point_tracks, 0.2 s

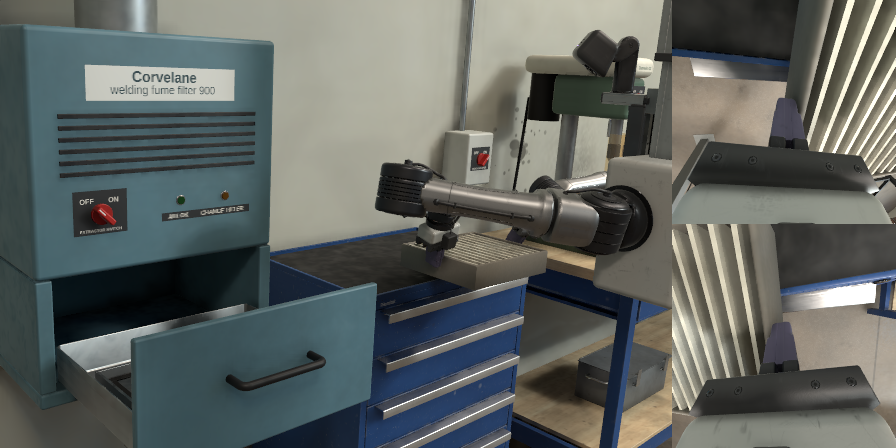R 483 55 1939, -44 78 43, 71 1 70, 0. L 242 88 1746, -8 86 51, 79 -25 55, 0. Base. Camera 550, 4 -97 -22
0: (535.3, 208.3, 1.887)
1: (508.5, 242.9, 1.932)
2: (512.4, 242.9, 1.946)
10: (440.1, 216.8, 1.685)
11: (435.4, 257.5, 1.751)
12: (429.7, 259.7, 1.740)
base: (0.000, 0.000, 0.000)

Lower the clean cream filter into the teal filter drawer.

0: (536.3, 209.6, 1.861)
1: (508.7, 244.5, 1.905)
2: (512.6, 244.6, 1.919)
10: (441.7, 217.8, 1.665)
11: (437.5, 258.8, 1.732)
12: (431.6, 261.1, 1.721)
